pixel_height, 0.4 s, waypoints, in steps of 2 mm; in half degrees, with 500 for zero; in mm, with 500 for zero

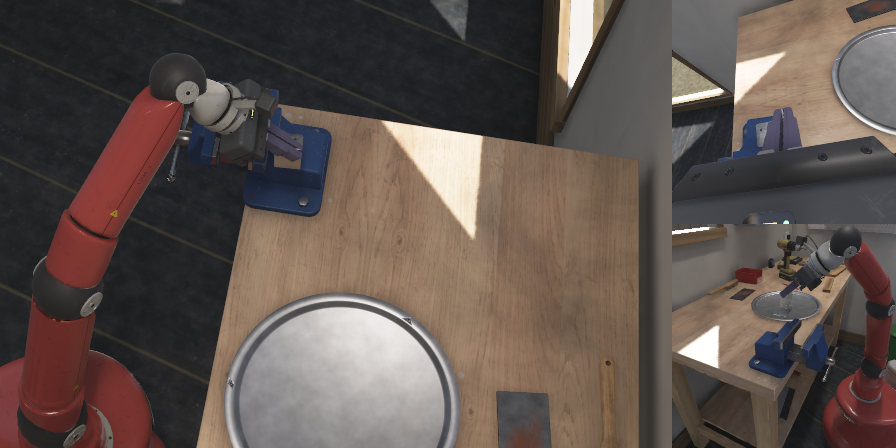R 38 1356 838, 72 70 -2, -7 3 -100, 2. Camera 2435, 7 88 47, 100 -8 0

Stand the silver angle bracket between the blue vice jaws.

R248115540497506501498
